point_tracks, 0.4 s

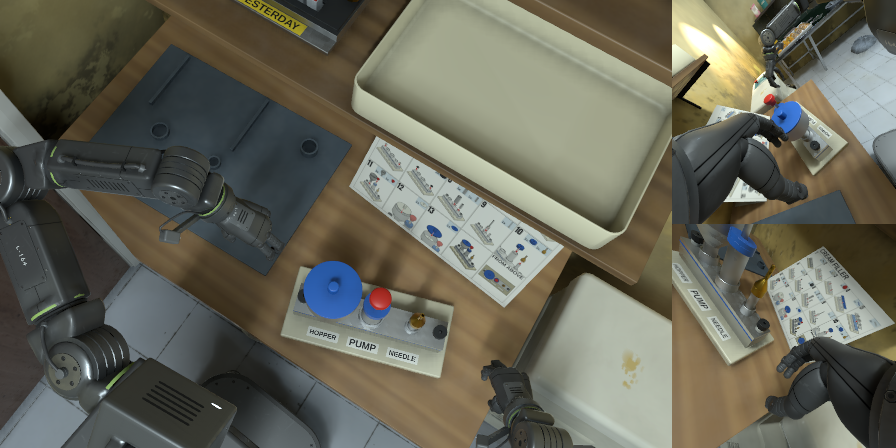R 278 299 1102, -5 33 94, -4 -94 33, 33, tips 13 17 104, 20 62 105, 5 62 105, -8 34 55, -18 32 50. L -142 36 1023, -5 33 94, -94 -34 7, 59, tips 12 -4 104, 20 -75 106, 5 -75 105, -8 -34 55, -18 -33 50. Base. Camera 1251, 5 -33 -94
0: (511.0, 382.9, 0.989)
1: (491.4, 403.9, 1.094)
2: (487.7, 373.7, 1.111)
3: (0.013, 0.017, 0.104)
4: (0.020, 0.062, 0.105)
5: (0.005, 0.062, 0.105)
6: (-0.008, 0.034, 0.055)
7: (-0.018, 0.032, 0.050)
10: (243.6, 220.4, 0.910)
11: (228.3, 236.7, 1.026)
12: (272.2, 252.7, 1.020)
13: (0.012, -0.004, 0.104)
14: (0.020, -0.075, 0.106)
15: (0.005, -0.075, 0.105)
16: (-0.008, -0.034, 0.055)
17: (-0.018, -0.033, 0.050)
base: (0.000, 0.000, 0.000)

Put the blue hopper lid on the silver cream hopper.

done
